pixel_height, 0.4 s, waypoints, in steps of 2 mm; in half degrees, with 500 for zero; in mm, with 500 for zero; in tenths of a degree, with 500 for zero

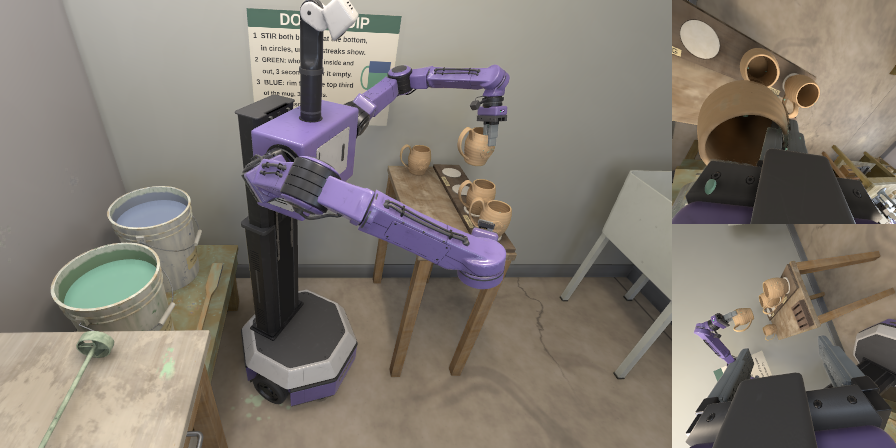R 356 537 661, 36 47 81, -19 88 -43, 94. L 574 528 1231, 11 94 -31, 32 -33 -89, 11. Base. Camera 1629, 3 60 80, 100 -5 0

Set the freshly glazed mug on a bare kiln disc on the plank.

R477245546500500500501 L489141551501500500489 B500500549
